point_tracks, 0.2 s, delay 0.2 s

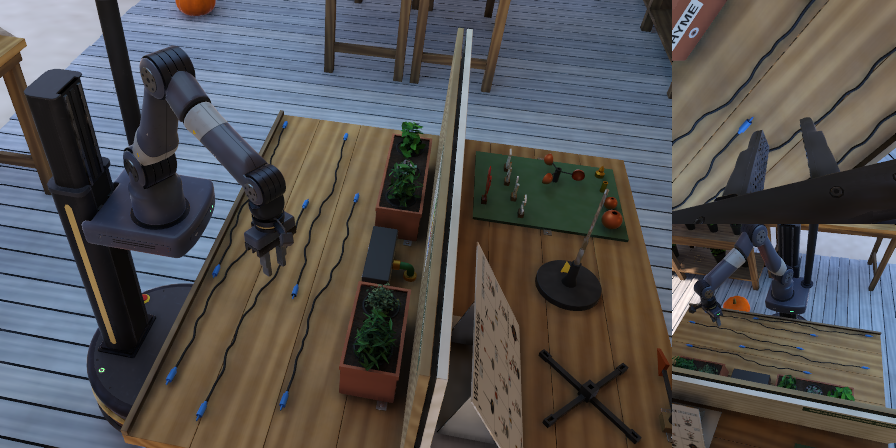R -140 94 1405, 3 78 63, -67 48 -57, 33. Base. Camera 1222, 3 -74 -67
0: (268.4, 223.2, 1.329)
1: (281.8, 258.2, 1.420)
2: (264.9, 270.4, 1.390)
base: (0.000, 0.000, 0.000)

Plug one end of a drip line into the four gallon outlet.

0: (270.4, 256.5, 1.310)
1: (284.4, 295.0, 1.388)
2: (266.6, 302.4, 1.371)
